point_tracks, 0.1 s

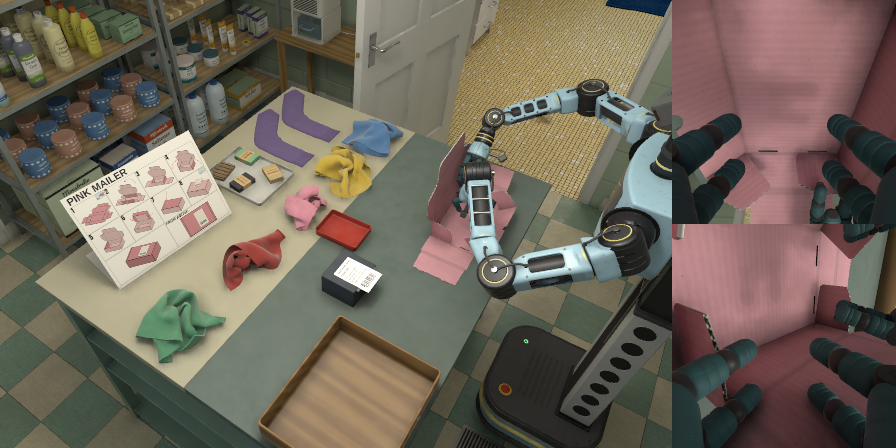R 425 -137 1698, -40 92 2, -33 -13 -94, 35, tips 18 -26 131, 19 25 131, -19 25 131, -19 -25 131. L 426 -48 1613, 18 40 90, -86 -38 35, 57, tips 19 37 131, 19 -37 131, -19 -37 131, -19 37 131. Base. Camera 1233, 1 -69 -73
0: (479.7, 147.4, 1.696)
1: (465.6, 182.7, 1.724)
2: (464.0, 179.3, 1.673)
3: (0.018, -0.026, 0.131)
4: (0.019, 0.025, 0.131)
5: (-0.019, 0.025, 0.131)
6: (-0.019, -0.025, 0.131)
10: (474.2, 189.7, 1.505)
11: (460.3, 202.9, 1.626)
12: (483.9, 212.2, 1.599)
13: (0.019, 0.037, 0.131)
14: (0.019, -0.037, 0.131)
15: (-0.019, -0.037, 0.131)
16: (-0.019, 0.037, 0.131)
base: (0.000, 0.000, 0.000)

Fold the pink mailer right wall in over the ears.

0: (479.0, 147.4, 1.697)
1: (465.1, 183.0, 1.729)
2: (463.3, 179.0, 1.669)
3: (0.017, -0.035, 0.132)
6: (-0.019, -0.037, 0.133)
10: (473.4, 189.7, 1.507)
11: (459.7, 203.0, 1.628)
12: (483.4, 212.2, 1.601)
